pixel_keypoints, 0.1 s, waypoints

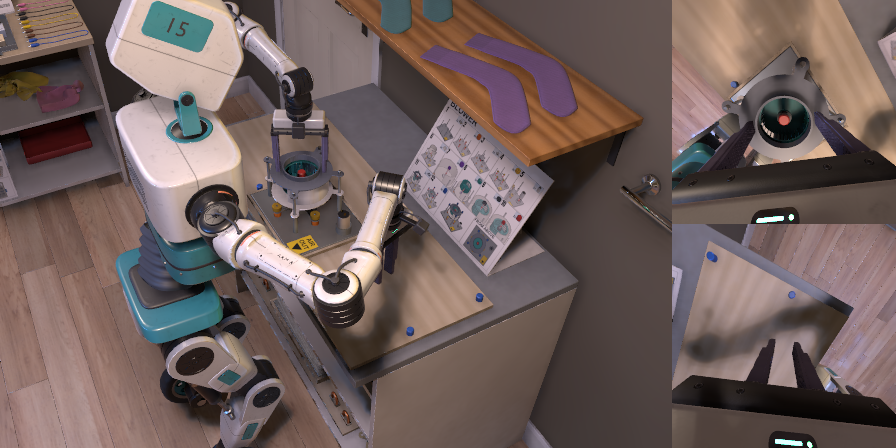R 109 113 1617, 0 72 69, -70 49 -52, 33. L -93 -154 1861, 0 72 69, 100 2 -2, 111. Base. Camera 2142, 0 -72 -69

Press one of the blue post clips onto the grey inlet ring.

R548516500 L463349492489404493440403493 B500500500
